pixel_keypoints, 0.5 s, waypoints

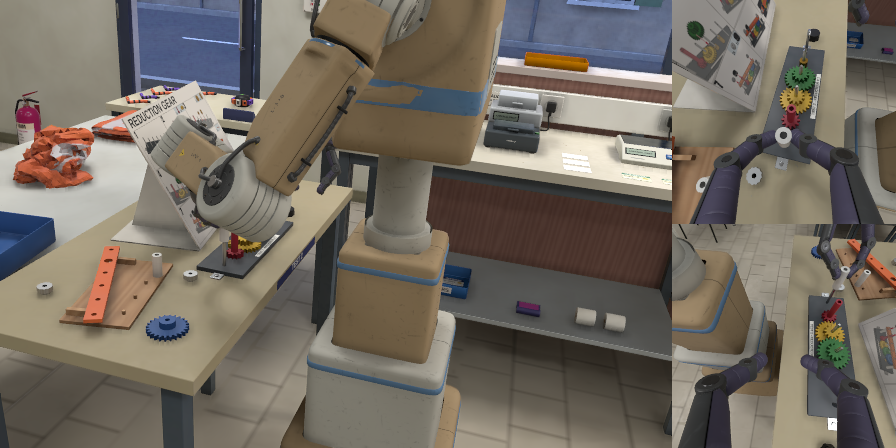R -58 -81 1367, -19 94 -28, -97 -14 18, 38, tips 0 -27 146, 0 27 146. L -214 -1 1224, -5 45 89, 100 8 1, 10, tips 0 13 145, 0 -13 146. Base. Camera 594, 7 -92 -39

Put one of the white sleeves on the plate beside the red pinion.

R483366500483444500460439499t500500500i500499500 L381459504393506504383505504t500480489i500530484 B500500500
